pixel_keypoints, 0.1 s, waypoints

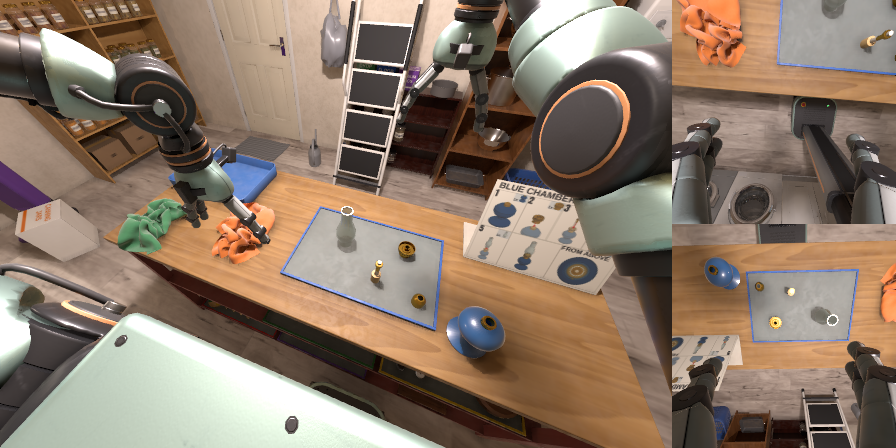R 207 -211 448, 0 65 76, -94 -25 22, 126, tips 0 -75 146, 12 74 147, -12 74 147. L -206 6 434, 0 65 76, 94 25 -22, 126, tips 0 75 145, 12 -74 147, -12 -74 147. Base. Camera 737, 0 -65 -76

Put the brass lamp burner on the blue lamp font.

R629228497641350498565334498 L365429496425519497362491497 B506581560
